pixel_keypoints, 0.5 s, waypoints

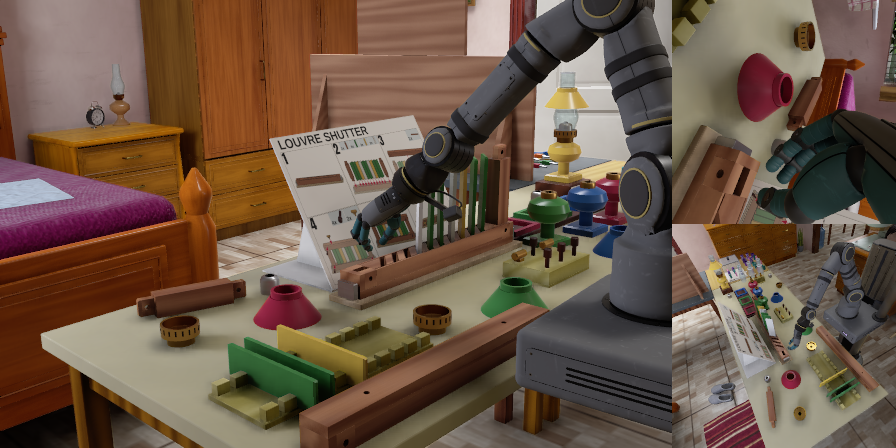R 68 30 1315, -4 62 79, -96 18 -19, 13, tips 12 26 104, 20 52 105, 5 52 105. Base. Camera 479, -3 -97 -25

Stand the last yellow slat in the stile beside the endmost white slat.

R493466436512569405490580395t500500500i500500500m500500500 B500500500
